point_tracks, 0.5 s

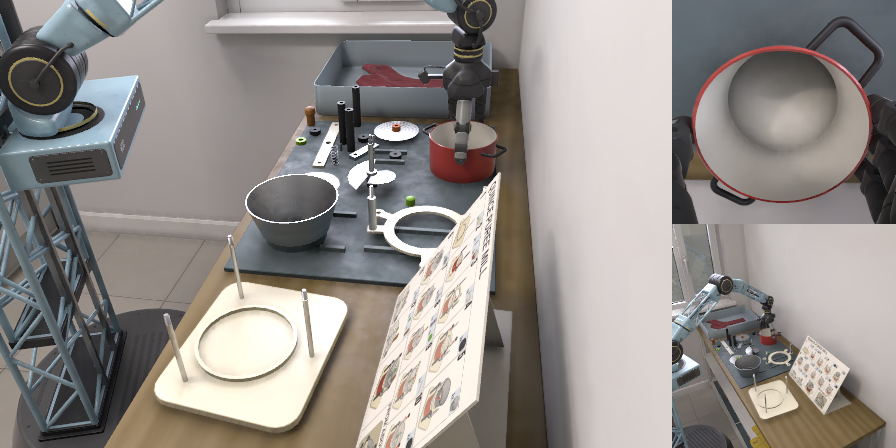R 285 -198 1366, 7 83 56, 24 -56 80, 149, tips 0 -89 176, 30 75 178, 0 83 178, -30 77 178. Base. Camera 711, -7 -83 -56
0: (465.5, 83.4, 1.299)
1: (459.9, 152.2, 1.299)
2: (465.1, 118.6, 1.433)
3: (0.000, -0.089, 0.176)
4: (0.030, 0.075, 0.178)
5: (0.000, 0.083, 0.178)
6: (-0.030, 0.077, 0.178)
base: (0.000, 0.000, 0.000)

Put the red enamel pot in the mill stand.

0: (465.4, 79.7, 1.293)
1: (460.1, 146.4, 1.302)
2: (464.7, 117.3, 1.419)
3: (0.000, -0.045, 0.181)
4: (0.030, 0.053, 0.181)
5: (0.000, 0.058, 0.182)
6: (-0.030, 0.053, 0.181)
